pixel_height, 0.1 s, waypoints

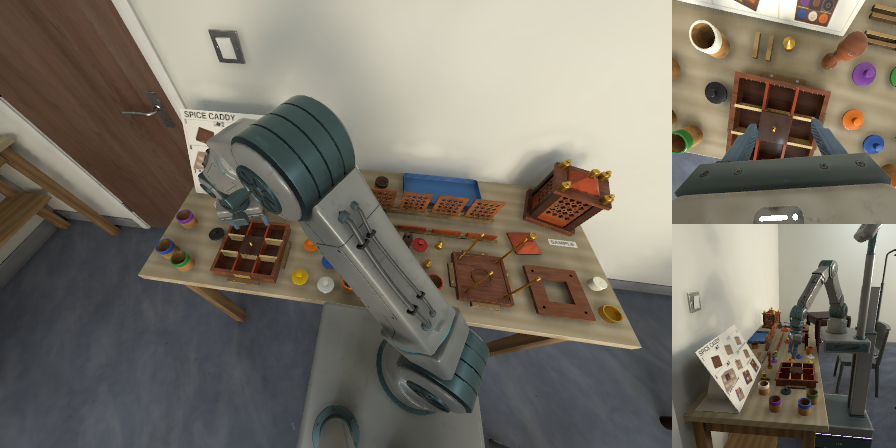R -253 605 412, -2 99 16, 99 0 15, 76. Base. Head 9 56. Camera 738, 0 83 56, 100 0 0

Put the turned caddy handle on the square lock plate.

R260210144495458498484 E499500
